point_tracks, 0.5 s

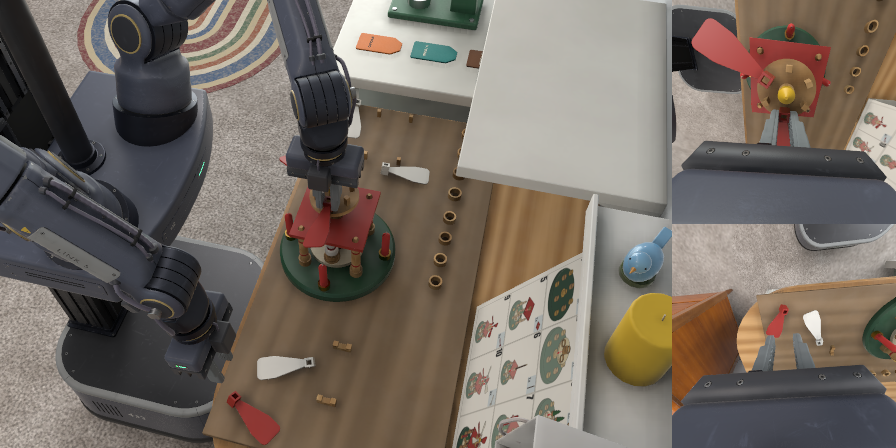R -171 207 1030, 16 61 78, 26 -79 56, 26. L -13 -38 1141, 3 60 80, 97 19 -18, 14. Base. Camera 1106, -3 -59 -81
0: (193.2, 323.3, 0.936)
1: (213.5, 377.9, 1.017)
2: (224.3, 350.0, 1.043)
10: (323.7, 149.7, 1.044)
11: (337.2, 201.8, 1.138)
12: (316.8, 197.9, 1.144)
base: (0.000, 0.000, 0.000)

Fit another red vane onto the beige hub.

0: (193.4, 322.9, 0.937)
1: (214.1, 376.3, 1.018)
2: (224.0, 350.9, 1.042)
10: (323.8, 152.3, 1.047)
11: (341.1, 204.4, 1.140)
12: (313.2, 198.8, 1.148)
